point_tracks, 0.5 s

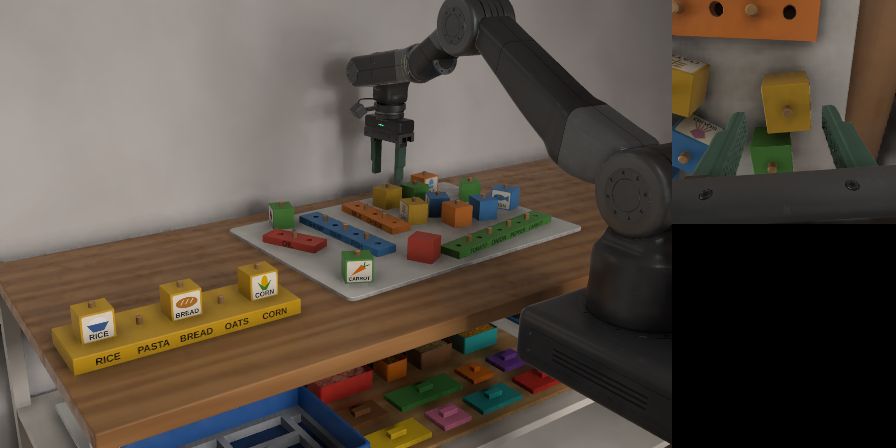R 115 -119 1706, -1 95 32, -65 -25 71, 60. Base. Camera 541, 1 -94 -33
0: (388.4, 116.4, 1.667)
1: (399.3, 173.5, 1.677)
2: (374.1, 166.2, 1.734)
base: (0.000, 0.000, 0.000)

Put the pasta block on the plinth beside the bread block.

0: (389.0, 117.6, 1.674)
1: (400.2, 174.4, 1.685)
2: (375.0, 167.1, 1.742)
